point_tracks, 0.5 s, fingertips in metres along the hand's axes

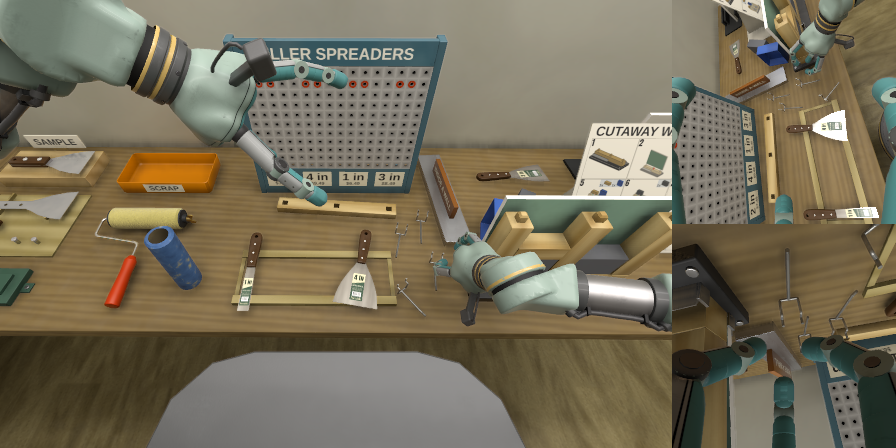R 254 75 684, 1 -3 100, -73 -69 -1, 33, tips 0 -25 147, 21 13 147, -21 12 146. L -39 -99 395, 71 24 66, 20 83 -52, 142, tips 0 82 147, 71 -41 147, -71 -41 147. Base. Head 0 51. Camera 689, 0 -62 -78
0: (480.3, 268.4, 0.564)
1: (464.4, 267.4, 0.685)
2: (446.1, 250.1, 0.684)
3 thumb: (0.000, -0.025, 0.147)
4 index: (0.021, 0.013, 0.147)
5 middle: (-0.021, 0.012, 0.146)
10: (207.5, 91.7, 0.316)
11: (314.5, 194.0, 0.352)
12: (294.1, 100.2, 0.437)
13 thumb: (0.000, 0.082, 0.147)
14 index: (0.071, -0.041, 0.147)
15 middle: (-0.071, -0.041, 0.147)
base: (0.000, 0.000, 0.000)
head: (0.000, 0.899)

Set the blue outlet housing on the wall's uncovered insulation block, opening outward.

0: (455.6, 254.3, 0.601)
1: (454.0, 252.9, 0.718)
2: (444.1, 230.9, 0.716)
4 index: (0.022, 0.012, 0.147)
5 middle: (-0.022, 0.012, 0.146)
10: (207.5, 92.1, 0.316)
11: (314.5, 194.3, 0.353)
12: (294.1, 100.4, 0.438)
